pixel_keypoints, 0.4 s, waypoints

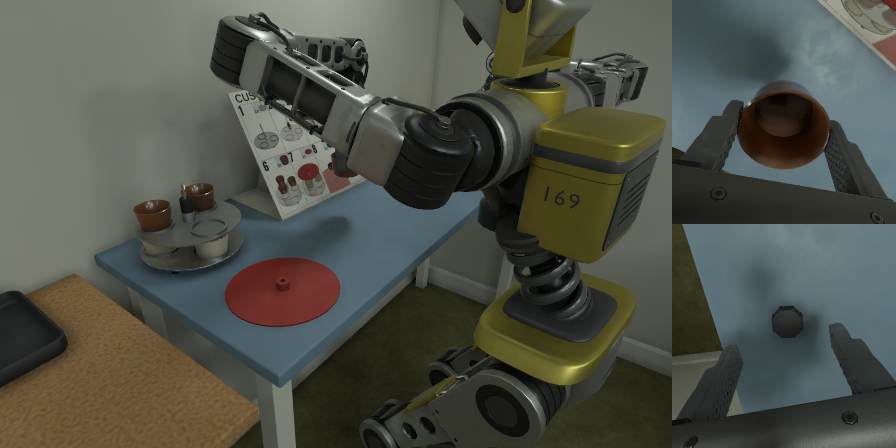R 434 -240 1267, 1 89 46, -84 -24 48, 73. L 22 -140 955, 1 88 47, 30 -45 84, 66. Base. Camera 463, 0 -89 -46

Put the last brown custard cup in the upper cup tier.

R657309500 L444320377458404383436425385 B500500500
